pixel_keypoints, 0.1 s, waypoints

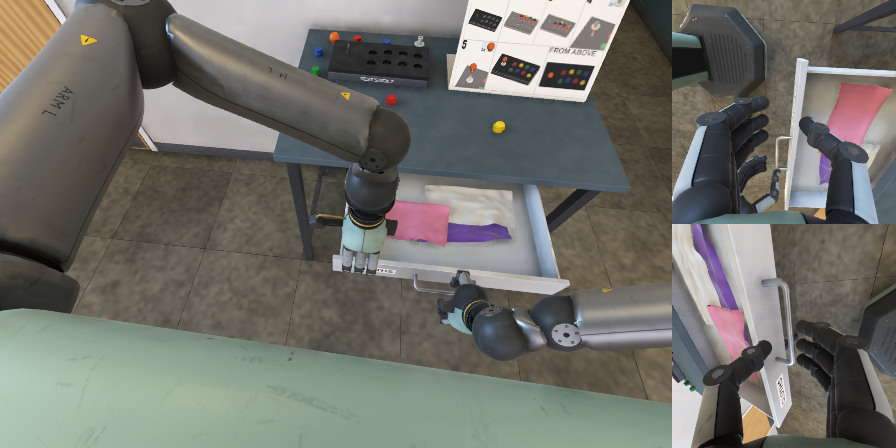R 261 156 705, 7 -2 100, -13 99 3, 28, tips 0 -24 145, 23 22 147, 0 22 146, -23 22 147. L 51 59 654, 0 50 86, 15 -86 50, 35, tips 0 27 145, 23 -25 147, 0 -25 147, -23 -25 147. Base. Head 8 60. Camera 1477, 0 -50 -87

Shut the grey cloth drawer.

R631622537614584531611618530t500500500i500500500m500500500r500500500 L528497500525522503522562498t500500500i500500500m500499500r500500500 B500500500 E500499
